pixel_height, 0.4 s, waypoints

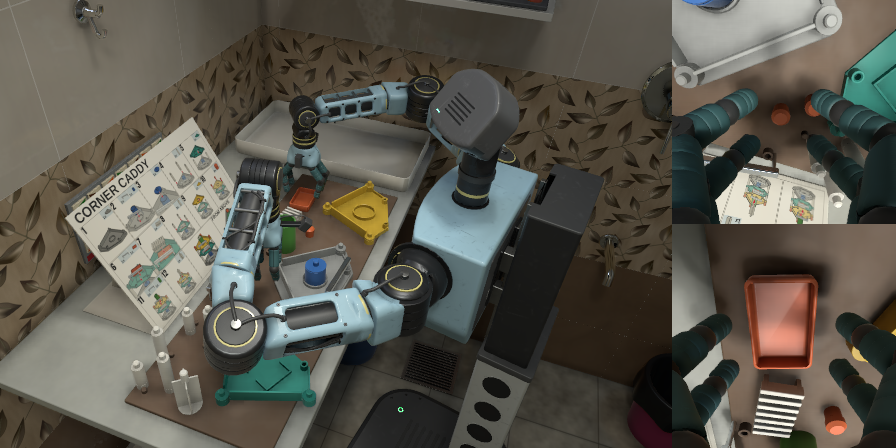R -52 841 1204, 0 100 0, 96 0 -29, 67, tips 19 -42 131, 19 42 131, -19 42 131, -19 -42 131. L -110 772 816, 1 100 1, 1 1 -100, 34, tips 19 25 131, 19 -25 131, -19 -25 131, -19 25 131. Base. Camera 904, 3 63 78, 100 -4 0

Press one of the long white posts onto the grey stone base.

R303186062500500500501t500500500i500500500m500500500r500500500 L211287139500569501500t500500500i500500500m500500500r500500500 B500500500
